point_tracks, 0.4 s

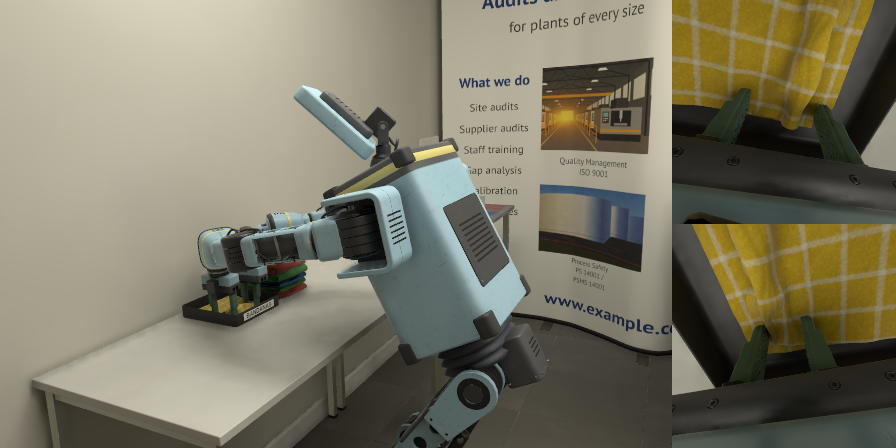R -273 250 1888, 4 98 17, -87 -5 49, 35. L -340 268 1788, 9 97 23, 86 4 -51, 67. Base. Camera 616, -4 -98 -19
0: (247.9, 264.2, 1.868)
1: (257.1, 301.4, 1.875)
2: (243.5, 299.4, 1.902)
10: (218.5, 273.5, 1.761)
11: (234.9, 312.4, 1.766)
12: (213.1, 309.2, 1.810)
base: (0.000, 0.000, 0.000)

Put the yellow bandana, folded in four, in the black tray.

0: (248.3, 264.6, 1.866)
1: (257.2, 301.8, 1.875)
2: (243.6, 299.6, 1.902)
10: (219.6, 272.2, 1.758)
11: (235.8, 311.4, 1.763)
12: (213.9, 308.0, 1.807)
